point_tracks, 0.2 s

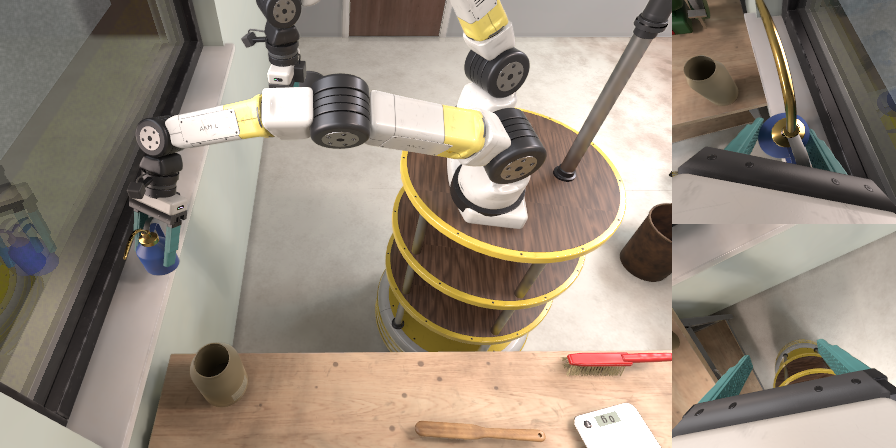R -112 -263 1032, 0 63 78, 16 -77 62, 110. L -392 62 928, -23 89 40, -89 -36 29, 70. Camera 986, 1 -63 -78
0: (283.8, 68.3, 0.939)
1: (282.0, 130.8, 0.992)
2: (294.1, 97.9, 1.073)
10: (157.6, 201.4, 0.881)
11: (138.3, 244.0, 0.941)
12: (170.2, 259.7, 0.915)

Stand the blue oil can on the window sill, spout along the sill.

0: (283.8, 68.4, 0.939)
1: (282.0, 130.9, 0.991)
2: (294.1, 98.0, 1.072)
10: (152.2, 195.3, 0.903)
11: (134.7, 237.1, 0.963)
12: (161.2, 251.7, 0.939)
